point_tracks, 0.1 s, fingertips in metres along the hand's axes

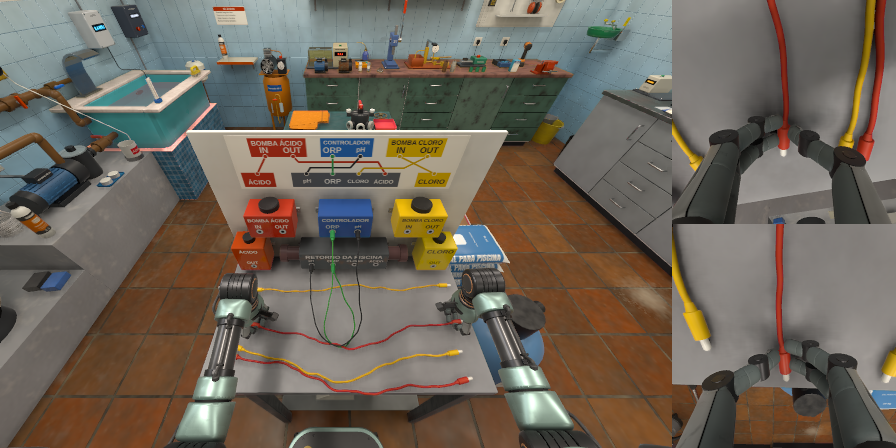R 366 301 747, 7 69 72, -10 -72 69, 5, tips 0 -12 144, 12 8 145, -12 12 146. L -242 309 741, -6 67 74, -32 68 -65, 5, tips 0 12 144, 12 -9 145, -12 -11 146. Base. Head 0 46. Camera 762, 0 -70 -72
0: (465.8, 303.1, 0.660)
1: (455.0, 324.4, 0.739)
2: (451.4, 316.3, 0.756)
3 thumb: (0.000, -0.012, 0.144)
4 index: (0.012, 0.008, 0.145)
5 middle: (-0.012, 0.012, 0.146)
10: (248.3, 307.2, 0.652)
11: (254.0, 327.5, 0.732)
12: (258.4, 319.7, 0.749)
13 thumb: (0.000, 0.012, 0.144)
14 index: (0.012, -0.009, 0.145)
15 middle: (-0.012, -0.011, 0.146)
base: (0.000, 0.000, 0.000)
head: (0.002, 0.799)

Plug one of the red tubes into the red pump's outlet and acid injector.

0: (465.4, 303.9, 0.662)
1: (454.5, 324.6, 0.741)
2: (451.7, 318.1, 0.755)
3 thumb: (0.000, 0.018, 0.125)
4 index: (0.012, -0.017, 0.132)
5 middle: (-0.012, -0.013, 0.133)
10: (248.6, 307.9, 0.654)
11: (254.6, 327.5, 0.735)
12: (258.1, 321.3, 0.748)
13 thumb: (0.000, -0.018, 0.125)
14 index: (0.012, 0.015, 0.132)
15 middle: (-0.012, 0.014, 0.132)
